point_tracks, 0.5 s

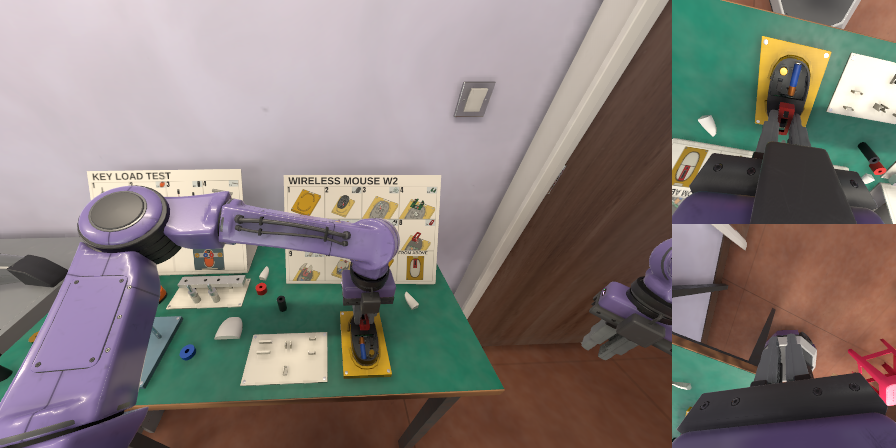R 481 223 410, 0 80 60, 64 46 -62, 12. L 60 198 486, 0 81 59, -100 3 -3, 18. Base. Camera 1336, 0 -80 -59
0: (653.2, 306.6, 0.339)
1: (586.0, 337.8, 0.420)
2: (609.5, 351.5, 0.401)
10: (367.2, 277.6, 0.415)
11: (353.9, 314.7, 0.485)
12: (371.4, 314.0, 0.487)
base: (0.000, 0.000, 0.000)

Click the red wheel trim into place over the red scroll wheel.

0: (653.1, 306.6, 0.339)
1: (585.9, 337.8, 0.420)
2: (609.5, 351.5, 0.401)
10: (366.2, 286.8, 0.431)
11: (355.2, 321.2, 0.502)
12: (368.5, 320.7, 0.502)
base: (0.000, 0.000, -0.001)
